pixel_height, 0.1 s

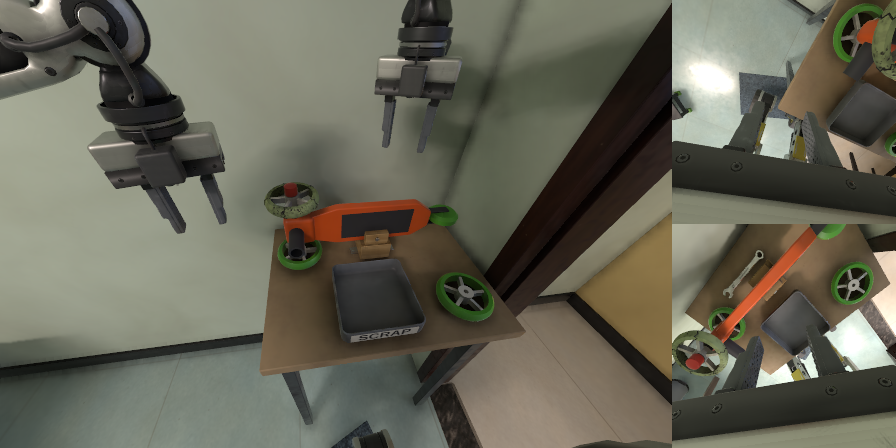R 119 144 394, 0 100 -1, 92 -1 -39, 50. L -195 201 250, 0 100 0, 93 0 37, 44. Base. Head -11 40. Camera 468, 0 64 76, 100 0 0

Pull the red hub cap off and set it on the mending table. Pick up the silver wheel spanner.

R396159273500523500500 L223202268501500500500 B500500500
